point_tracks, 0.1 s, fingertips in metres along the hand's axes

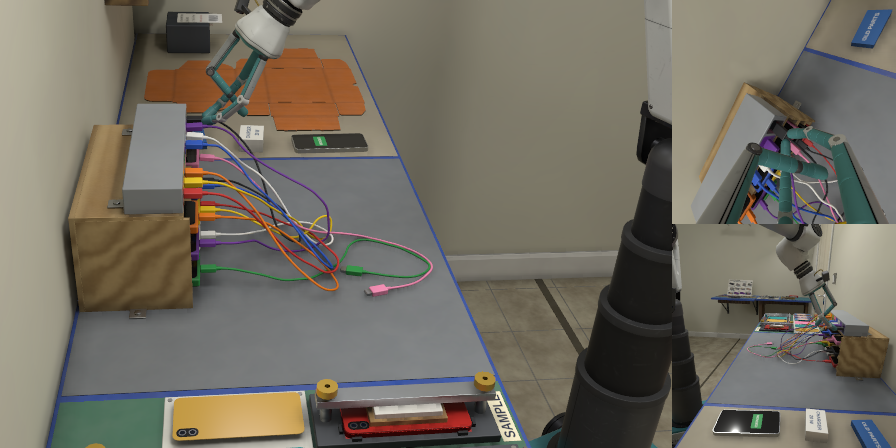R -218 -181 1404, -62 71 33, 78 49 40, 38, tips 0 53 154, 8 8 201, -8 8 201. Base. Camera 1596, 5 -86 -50
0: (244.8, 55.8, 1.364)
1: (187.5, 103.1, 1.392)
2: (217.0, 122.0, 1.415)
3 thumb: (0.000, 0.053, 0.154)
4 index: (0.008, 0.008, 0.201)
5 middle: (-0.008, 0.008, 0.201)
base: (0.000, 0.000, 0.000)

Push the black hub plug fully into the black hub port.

0: (245.1, 57.6, 1.366)
1: (187.4, 104.3, 1.394)
2: (216.3, 123.3, 1.417)
4 index: (-0.006, -0.010, 0.194)
5 middle: (0.006, -0.011, 0.194)
